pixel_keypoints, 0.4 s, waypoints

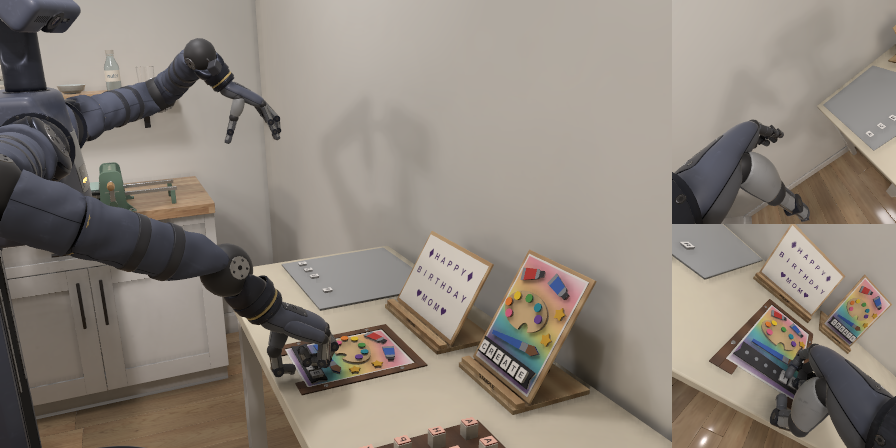R -49 231 931, 4 95 29, 94 -14 30, 13, tips 17 27 106, 18 66 106, 7 44 74, -10 40 66, -21 39 60. L -201 -210 1457, 3 96 29, -95 12 -28, 96, tips 15 12 123, 21 -106 124, 4 -106 125, -13 -107 122, -28 -104 102. Camera 495, -4 -96 -29

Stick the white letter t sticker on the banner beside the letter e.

R463613500458723500476717499t500503499i500499500m500500500r500500500l500500499 L412293500
